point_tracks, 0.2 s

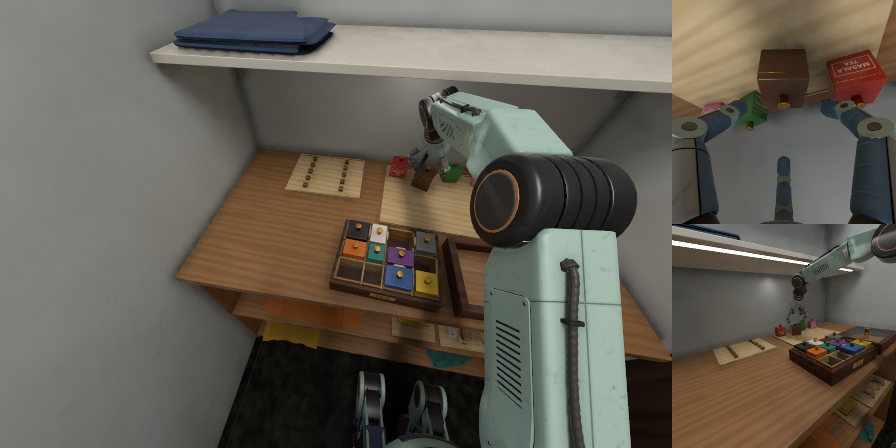R 315 -214 736, 33 17 93, -45 -84 31, 93, tips 0 -54 146, 47 27 147, -47 27 146. Base. Camera 560, 0 -62 -78
0: (433.9, 139.0, 0.625)
1: (441.0, 171.0, 0.719)
2: (421.1, 145.3, 0.754)
3: (0.000, -0.054, 0.146)
4: (0.047, 0.027, 0.147)
5: (-0.047, 0.027, 0.146)
base: (0.000, 0.000, 0.000)

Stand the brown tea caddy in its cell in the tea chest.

0: (433.7, 139.0, 0.625)
1: (440.9, 170.9, 0.720)
2: (421.0, 145.1, 0.754)
3: (0.000, -0.055, 0.146)
4: (0.047, 0.027, 0.146)
